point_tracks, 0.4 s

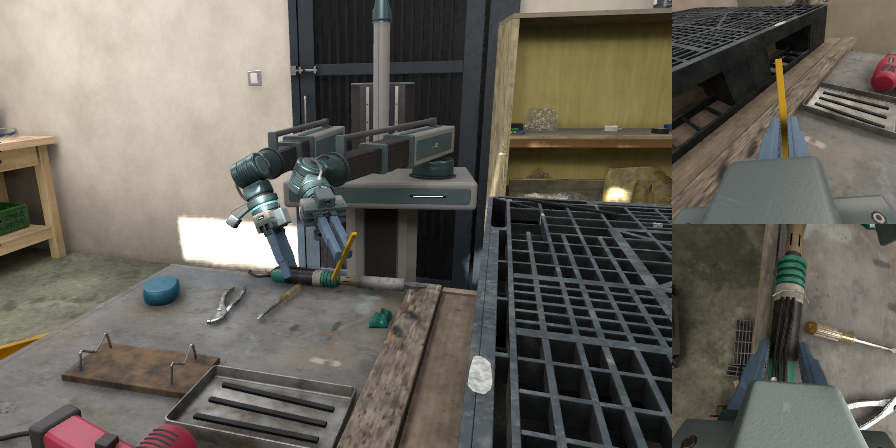R -98 103 1062, 38 92 -7, -30 5 -95, 31. L 10 45 816, 29 59 -76, -95 10 -28, 7. Camera 421, -2 -96 -28
0: (269.1, 219.4, 1.071)
1: (294.1, 268.7, 1.086)
2: (284.9, 272.0, 1.037)
10: (321.6, 209.3, 0.907)
11: (333.1, 250.8, 0.813)
12: (348.4, 248.9, 0.820)

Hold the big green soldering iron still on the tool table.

0: (269.2, 219.3, 1.071)
1: (293.9, 268.7, 1.084)
2: (285.5, 271.8, 1.039)
10: (357.9, 196.0, 0.923)
11: (393.6, 223.3, 0.830)
12: (404.5, 220.9, 0.843)
